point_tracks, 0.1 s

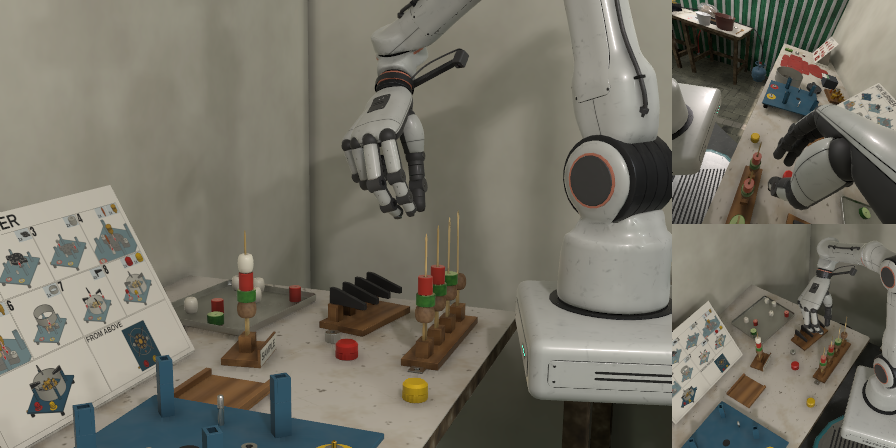R 117 -35 1484, 25 97 5, -55 18 -82, 29, tips 21 41 177, 34 91 179, 9 91 178, -14 57 94, -31 55 84. Base. Camera 522, 0 -98 -21
0: (389.8, 127.8, 1.479)
1: (416.0, 198.5, 1.504)
2: (401.2, 203.6, 1.465)
3: (0.021, 0.041, 0.177)
4: (0.034, 0.091, 0.179)
5: (0.009, 0.091, 0.178)
6: (-0.014, 0.057, 0.094)
7: (-0.031, 0.055, 0.084)
base: (0.000, 0.000, 0.000)

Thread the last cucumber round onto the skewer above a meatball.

0: (369.0, 131.0, 1.495)
1: (395.1, 201.7, 1.515)
2: (375.8, 206.3, 1.480)
3: (0.022, 0.041, 0.177)
6: (-0.014, 0.058, 0.094)
7: (-0.030, 0.056, 0.084)
